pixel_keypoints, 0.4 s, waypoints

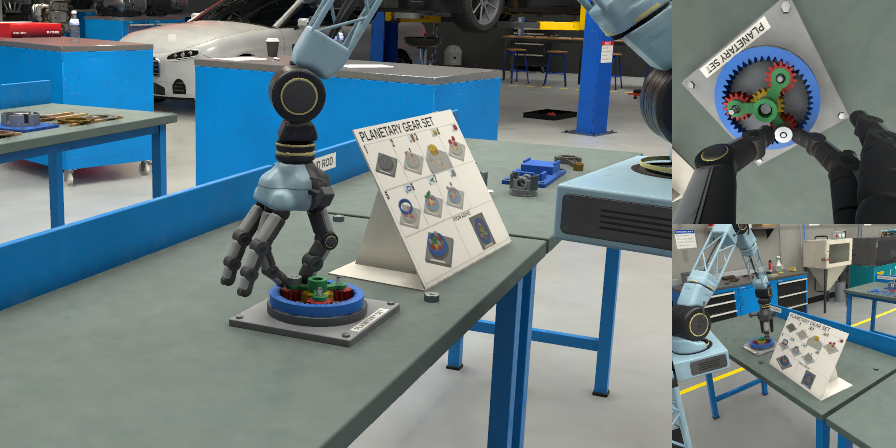R -67 75 1557, -3 97 22, -87 9 -48, 20, tips 0 -24 176, 30 95 176, 0 20 178, -30 95 176. Camera 1351, 3 -97 -22

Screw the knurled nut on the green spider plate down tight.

R458459498468567504445576493t500494499i500513493m500507499r500514492
